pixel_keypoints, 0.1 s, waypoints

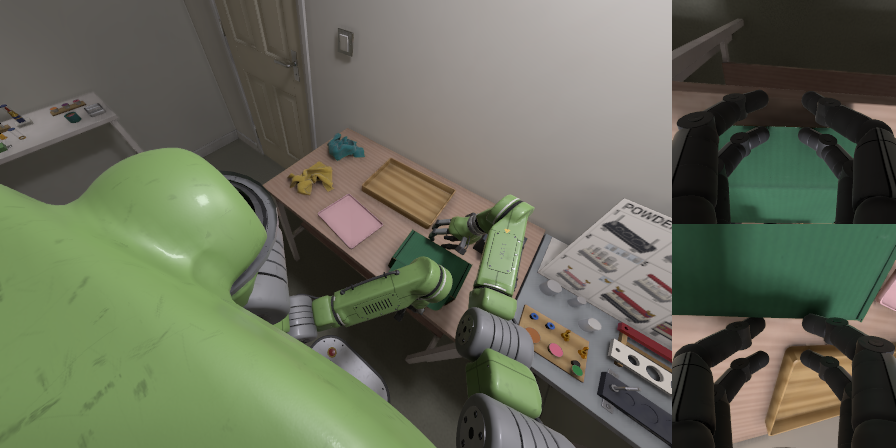R 364 49 781, -24 29 93, -85 -52 -6, 31, tips 19 -23 147, 18 24 146, -18 23 147, -18 -23 147. L 218 225 694, 11 43 89, -78 -52 35, 28, tips 18 22 147, 18 -21 147, -18 -21 146, -18 22 146. Base. Camera 762, 0 -56 -83

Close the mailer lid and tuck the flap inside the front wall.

R628507503607525503598516504t500501500i500499500m500500500r500501500 L573603552561606542571617547t500499500i500500500m500499500r500500500 B500500500
